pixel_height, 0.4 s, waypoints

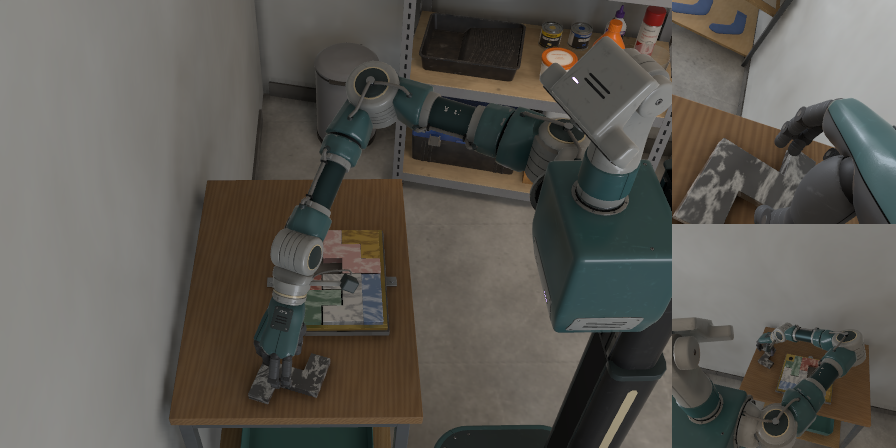R -92 1186 743, 0 100 0, -31 0 -95, 55, tips 15 12 124, 24 82 125, 6 82 125, -10 40 66, -21 39 59. Base. Camera 1241, -1 74 68, 100 1 0

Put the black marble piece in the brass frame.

R289367043500500500493t500506500i500495500m500495500r500500500l500500500
